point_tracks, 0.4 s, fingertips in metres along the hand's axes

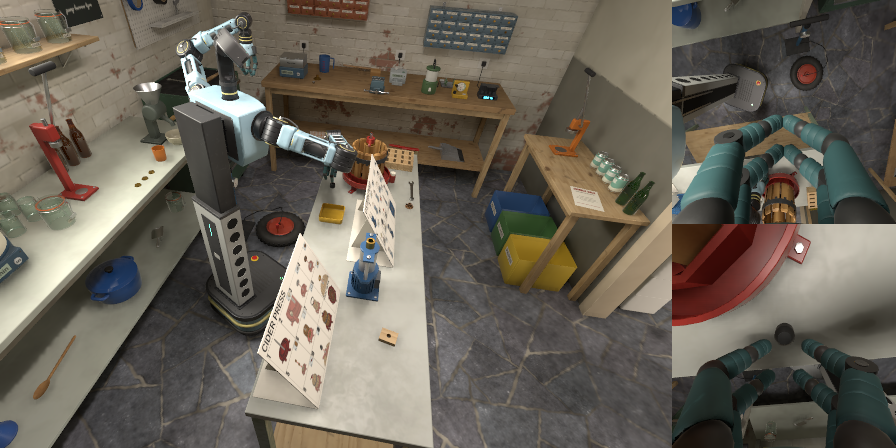R -29 -242 1731, -7 74 67, -26 63 -73, 30, tips 19 -20 129, 19 26 130, -19 18 129, -19 -18 129. L -428 -748 1671, -5 75 66, 33 -61 72, 0, tips 19 5 130, 19 -8 130, -19 -6 131, -19 7 130. Base. Camera 1022, 6 -75 -66
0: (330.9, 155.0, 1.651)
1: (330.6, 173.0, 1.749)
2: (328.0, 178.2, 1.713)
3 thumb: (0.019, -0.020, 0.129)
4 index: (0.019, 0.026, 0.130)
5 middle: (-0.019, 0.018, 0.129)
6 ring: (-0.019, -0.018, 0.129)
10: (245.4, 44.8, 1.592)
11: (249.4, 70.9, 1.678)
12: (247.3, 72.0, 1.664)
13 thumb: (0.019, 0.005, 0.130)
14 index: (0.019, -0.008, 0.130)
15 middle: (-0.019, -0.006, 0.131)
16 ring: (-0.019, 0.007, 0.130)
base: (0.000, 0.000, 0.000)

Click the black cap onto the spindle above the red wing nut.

0: (330.6, 156.1, 1.654)
1: (330.8, 173.4, 1.756)
2: (327.8, 179.8, 1.712)
3 thumb: (0.019, -0.029, 0.131)
4 index: (0.019, 0.029, 0.131)
5 middle: (-0.019, 0.029, 0.131)
6 ring: (-0.019, -0.029, 0.131)
10: (245.3, 44.8, 1.592)
11: (249.3, 70.9, 1.678)
12: (247.2, 72.0, 1.664)
13 thumb: (0.019, 0.003, 0.130)
14 index: (0.019, -0.005, 0.129)
15 middle: (-0.019, -0.003, 0.129)
16 ring: (-0.019, 0.003, 0.129)
